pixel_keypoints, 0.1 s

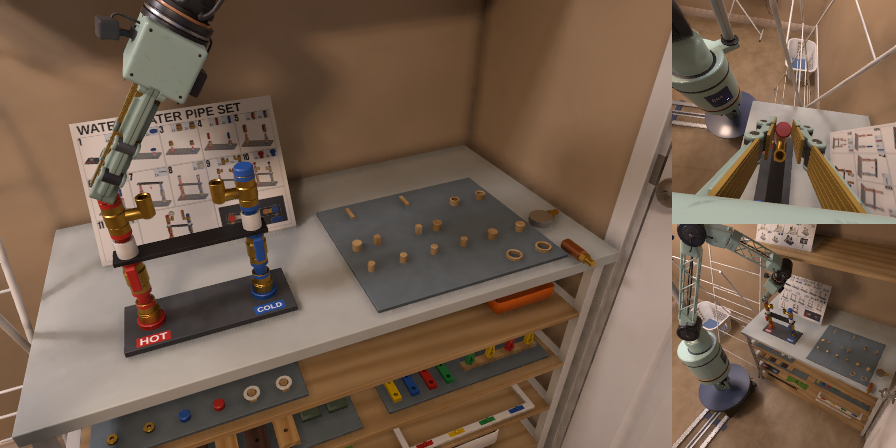R -334 -65 709, -51 80 30, -34 -51 79, 30. Base. Camera 623, -4 -83 -55

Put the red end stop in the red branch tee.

R304336508273452515274434503 B500500500
